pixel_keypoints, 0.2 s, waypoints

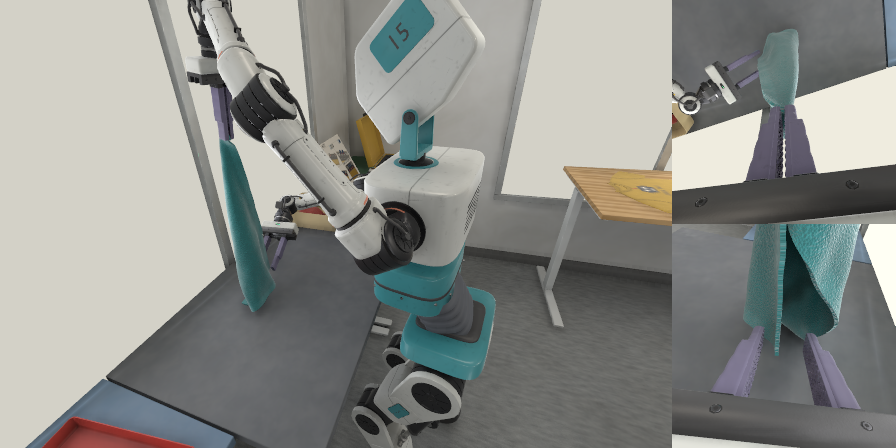R -235 139 1031, -21 82 -53, -96 -7 27, 46. L -267 -219 743, -8 84 54, -53 42 -73, 4. Base. Camera 676, -6 -88 -47

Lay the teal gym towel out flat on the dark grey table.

R441515500436561503424559497 L384285500387365503393363496 B500500500
